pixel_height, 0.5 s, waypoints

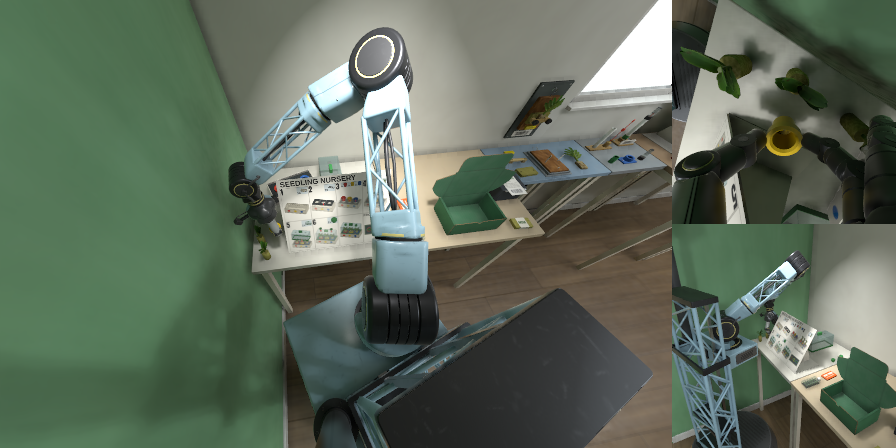R -248 763 514, 10 99 7, -57 0 82, 41, tips 0 -33 175, 30 108 170, 0 31 178, -30 108 170. Base. Camera 843, 0 82 57, 100 0 0

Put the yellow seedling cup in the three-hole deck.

R267206197500504500485t500512497i500501500m500480494r500501499 B500500500
